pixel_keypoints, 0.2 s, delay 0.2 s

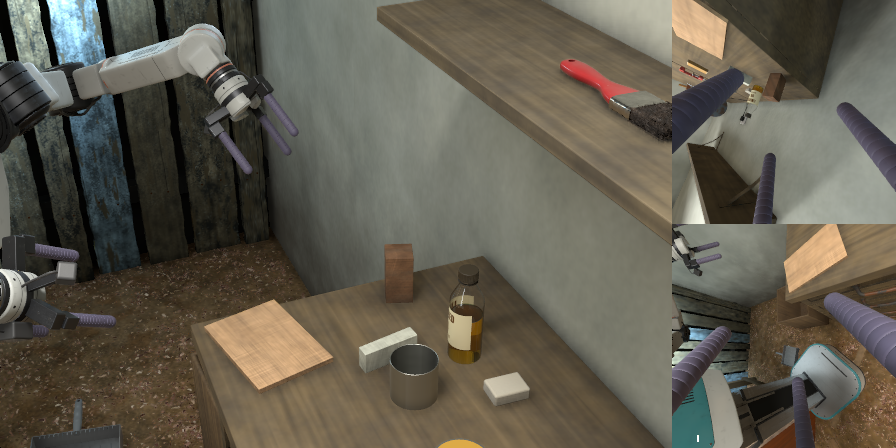R -366 110 1258, 39 14 91, 84 35 -41, 116. L -115 -141 1722, 59 80 -10, 26 -7 96, 116. Camera 964, -3 -86 -51

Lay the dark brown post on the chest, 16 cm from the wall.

R177607500 L407315495451391488431394505
